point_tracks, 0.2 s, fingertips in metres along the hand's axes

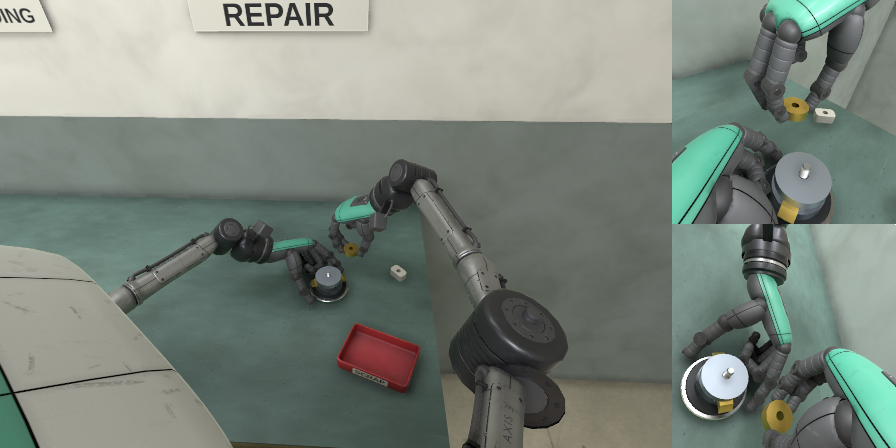R 32 48 871, 2 75 66, -89 -29 36, 23, tips 16 28 124, 23 66 125, 5 65 125, -10 43 55, -22 42 51. L -24 119 879, 58 80 14, -59 54 -60, 58, tips 15 3 124, 15 -97 125, 6 -43 73, -10 -41 63, -22 -39 57. Base. Camera 687, -2 -75 -66
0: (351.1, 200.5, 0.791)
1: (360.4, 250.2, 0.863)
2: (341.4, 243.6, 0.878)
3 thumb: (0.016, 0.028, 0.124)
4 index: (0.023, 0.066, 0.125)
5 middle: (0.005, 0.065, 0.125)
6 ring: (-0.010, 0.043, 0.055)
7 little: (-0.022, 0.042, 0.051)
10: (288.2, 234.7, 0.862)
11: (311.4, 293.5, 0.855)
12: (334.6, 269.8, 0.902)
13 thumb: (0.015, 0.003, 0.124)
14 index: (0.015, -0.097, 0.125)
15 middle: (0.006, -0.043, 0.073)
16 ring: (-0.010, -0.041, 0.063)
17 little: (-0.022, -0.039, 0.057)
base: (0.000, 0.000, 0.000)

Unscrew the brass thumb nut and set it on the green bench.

0: (358.6, 200.8, 0.811)
1: (363.4, 248.7, 0.885)
2: (352.1, 243.3, 0.897)
3 thumb: (0.016, 0.044, 0.119)
4 index: (0.022, 0.058, 0.122)
5 middle: (0.006, 0.059, 0.123)
6 ring: (-0.011, 0.042, 0.056)
10: (288.2, 229.4, 0.851)
11: (312.5, 287.5, 0.850)
12: (333.1, 266.7, 0.891)
13 thumb: (0.015, -0.006, 0.124)
14 index: (0.015, -0.088, 0.125)
15 middle: (0.006, -0.043, 0.074)
16 ring: (-0.010, -0.040, 0.065)
17 little: (-0.021, -0.040, 0.059)
